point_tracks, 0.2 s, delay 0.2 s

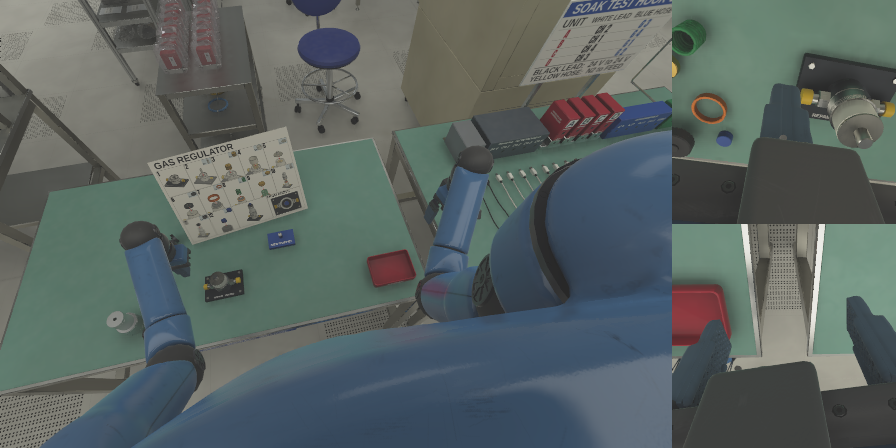R 321 -34 866, 0 49 87, 92 -34 19, 94. L -444 139 857, 0 49 87, 98 -19 10, 0. Base. Camera 916, 0 -49 -87
0: (457.3, 187.7, 0.762)
1: (426.0, 218.0, 0.855)
2: (458.6, 205.4, 0.877)
10: (163.2, 254.1, 0.752)
11: (187.9, 269.5, 0.858)
12: (180.9, 270.9, 0.856)
base: (0.000, 0.000, 0.000)

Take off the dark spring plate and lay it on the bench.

0: (457.4, 187.7, 0.762)
1: (426.1, 218.0, 0.856)
2: (458.7, 205.4, 0.877)
10: (163.3, 254.1, 0.752)
11: (187.9, 269.5, 0.858)
12: (180.9, 270.9, 0.856)
base: (0.003, 0.009, -0.016)
